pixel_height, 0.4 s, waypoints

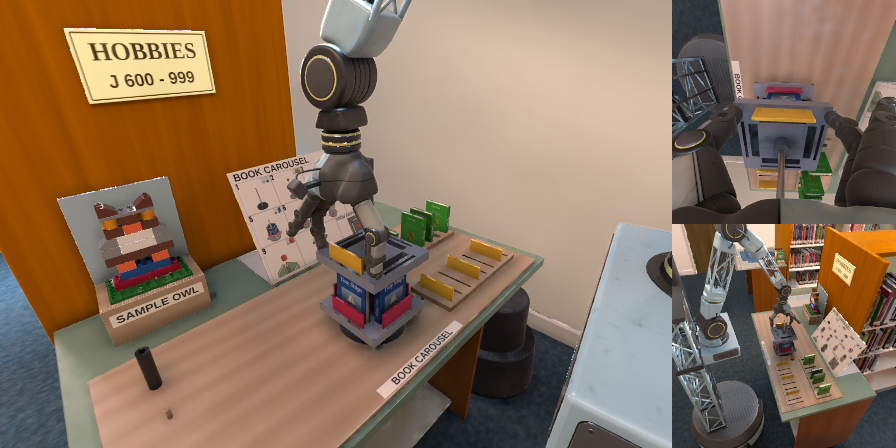R 3 293 501, 0 100 -2, -66 1 75, 114, tips 0 -69 176, 30 120 161, 0 68 178, -30 123 158. Camera 499, -2 43 90, 100 5 0

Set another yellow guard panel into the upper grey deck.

R349226246500500500491t500506500i500505495m500495500r500500499
